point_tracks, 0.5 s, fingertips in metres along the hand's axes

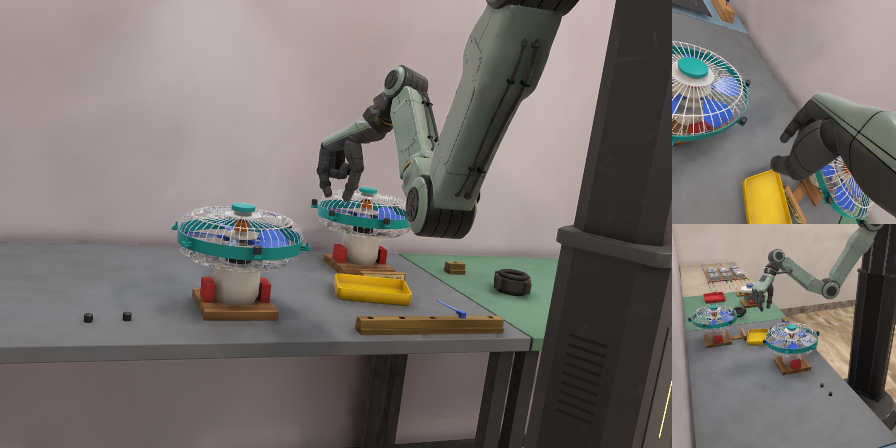R 4 -70 1522, -11 97 19, -79 -20 58, 16, tips 19 32 149, 20 80 150, 8 53 90, -14 48 80. Base. Camera 466, 12 -97 -20
0: (343.2, 133.3, 1.498)
1: (343.4, 191.6, 1.511)
2: (330.0, 188.6, 1.532)
3 thumb: (0.019, 0.032, 0.149)
4 index: (0.020, 0.080, 0.150)
5 middle: (0.008, 0.053, 0.090)
6 ring: (-0.014, 0.048, 0.080)
base: (0.000, 0.000, 0.000)

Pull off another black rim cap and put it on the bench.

0: (301.8, 146.8, 1.472)
1: (301.6, 206.1, 1.483)
2: (289.6, 202.6, 1.507)
